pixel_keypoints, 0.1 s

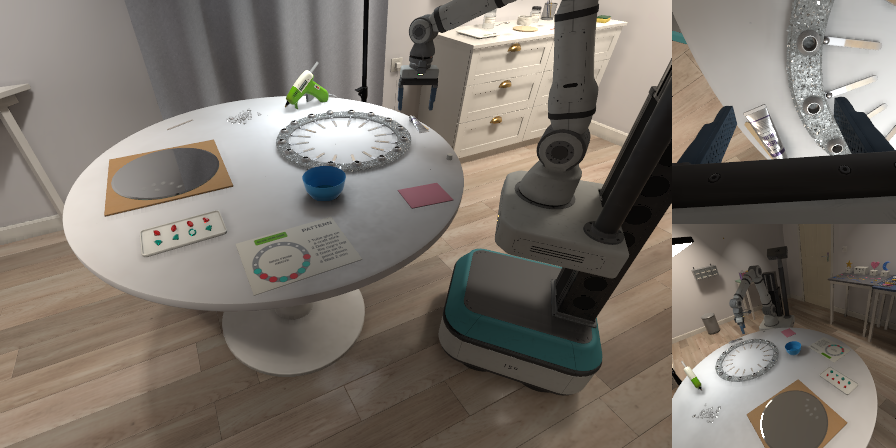R 258 -383 1200, 2 79 62, -100 -1 5, 88. Base. Camera 557, -2 -79 -62

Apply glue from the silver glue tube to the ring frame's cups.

R583259542594313548564317533 B500500500
